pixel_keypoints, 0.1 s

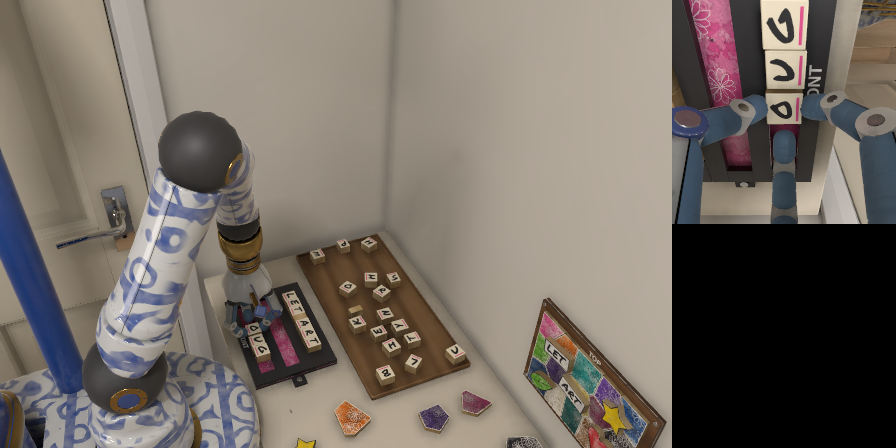R -161 190 1218, 1 79 61, -99 -8 11, 25, tips 0 -22 146, 19 11 146, -15 9 144. Camera 934, -1 -79 -62

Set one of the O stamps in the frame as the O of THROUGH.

R409579501426649501406647500t500501500i499499500m500500500
